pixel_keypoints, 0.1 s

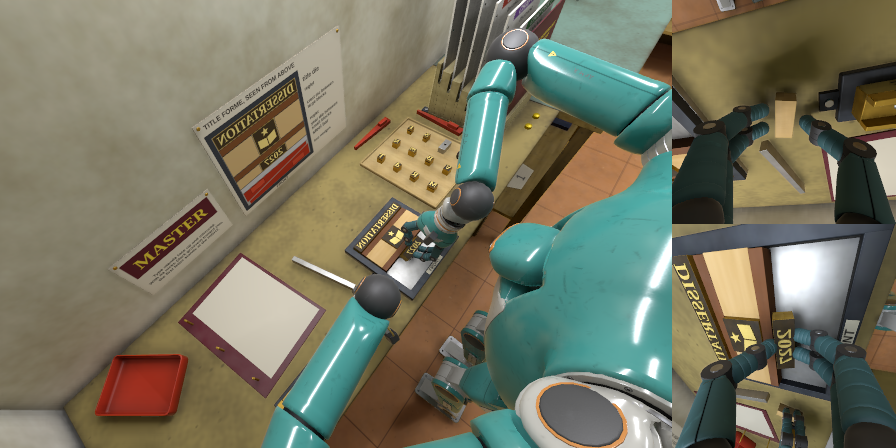R 195 56 772, -22 41 88, 75 65 -12, 15, tips 0 -15 144, 12 17 146, -12 17 146. L 57 203 712, -4 37 93, -81 53 -25, 33, tips 0 26 145, 12 -24 147, -12 -24 147. Base. Camera 740, -8 -52 -85

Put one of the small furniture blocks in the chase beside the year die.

R602504503573529501580537504t500528485i500476489m500477490 L531621504513642503534619505t500500500i500500500m500500500 B500500500
